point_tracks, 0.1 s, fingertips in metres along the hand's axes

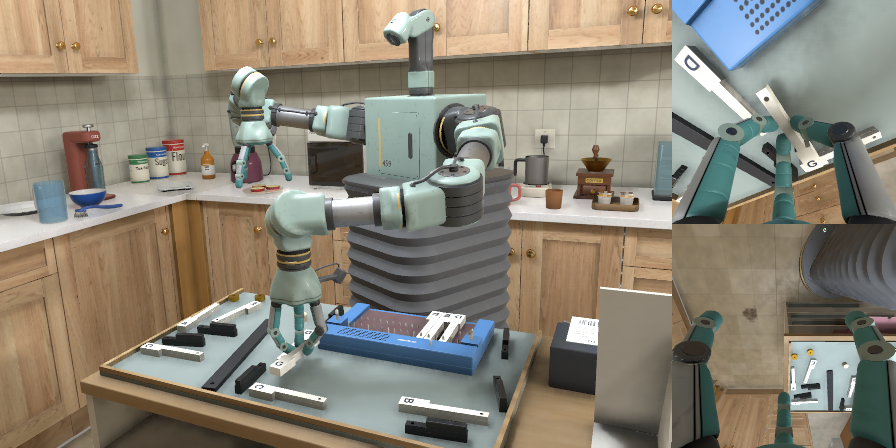R -207 -121 1529, 5 97 23, 56 17 -81, 142, tips 0 -82 147, 71 41 147, -71 41 147. L -67 218 1042, 4 97 23, 87 9 -49, 15, tips 0 17 146, 13 -8 146, -13 -8 145. Base. Camera 505, -4 -97 -23
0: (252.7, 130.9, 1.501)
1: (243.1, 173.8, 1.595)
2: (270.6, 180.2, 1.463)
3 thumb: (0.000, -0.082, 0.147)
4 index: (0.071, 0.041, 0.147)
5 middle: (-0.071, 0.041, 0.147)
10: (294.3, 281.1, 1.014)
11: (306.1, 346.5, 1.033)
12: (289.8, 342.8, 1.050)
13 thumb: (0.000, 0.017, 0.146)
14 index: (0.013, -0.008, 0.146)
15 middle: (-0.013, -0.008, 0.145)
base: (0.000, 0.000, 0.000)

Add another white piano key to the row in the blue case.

0: (252.9, 130.8, 1.501)
1: (243.3, 173.8, 1.595)
2: (270.7, 180.1, 1.463)
10: (307.3, 254.5, 1.012)
11: (314.0, 320.3, 1.033)
12: (307.6, 316.9, 1.049)
13 thumb: (0.000, 0.013, 0.145)
14 index: (0.011, -0.005, 0.145)
15 middle: (-0.011, -0.006, 0.145)
